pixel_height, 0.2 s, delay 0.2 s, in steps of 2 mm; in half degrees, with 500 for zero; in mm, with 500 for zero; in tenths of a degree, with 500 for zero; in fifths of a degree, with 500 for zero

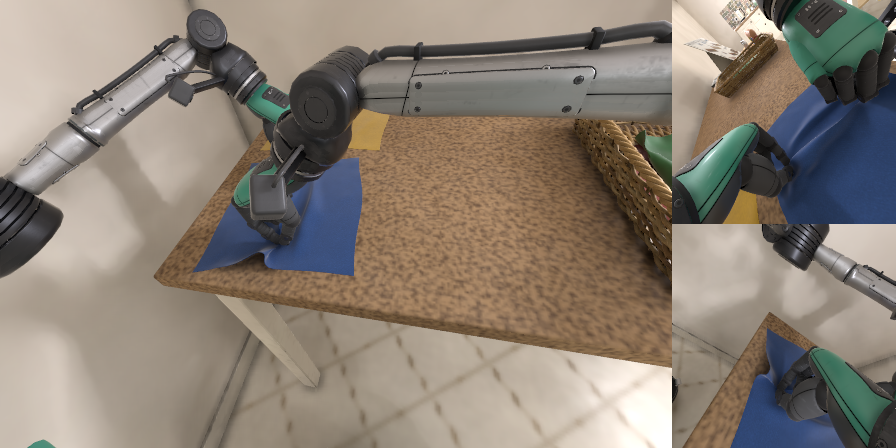R -118 282 240, -1 100 0, -95 -1 32, 0, tips 15 42 122, 17 53 123, 6 43 71, -10 40 62, -21 39 56. L -103 281 401, -1 100 1, -95 -1 31, 0, tips 16 -41 122, 17 -56 124, 6 -44 67, -10 -40 60, -21 -40 54. Base. Head 22 28. Camera 1095, -10 74 67, 99 14 0

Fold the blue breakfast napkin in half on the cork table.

R281237406500500500500t500498501i499502502m500501496r500501497l501501498 L299167406500500500500t500502501i499500501m500500500r499498499l500499500 B500500500
